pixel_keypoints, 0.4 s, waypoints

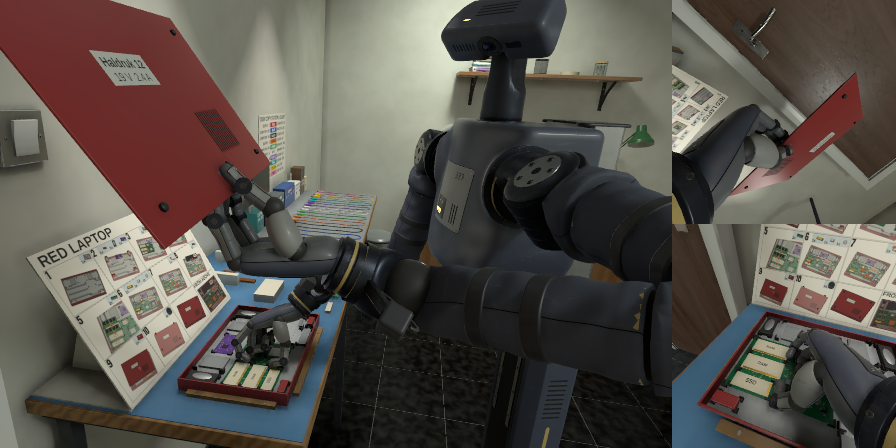R -152 281 812, -15 96 -25, -98 -12 13, 24, tips 17 20 106, 17 73 108, 6 45 63, -10 43 56, -22 42 51. L -108 -43 398, -47 -87 -17, 88 -46 -8, 0, tips 15 -41 124, 20 -53 125, 4 -51 125, -11 -49 118, -28 -53 108. Base. Camera 522, 4 -96 -29

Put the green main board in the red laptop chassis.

R433609495434704494409697495t500497500i499506500m500499503r500499502l501500501 L446588500t501461477i500522488m501513492r500502499 B500500500
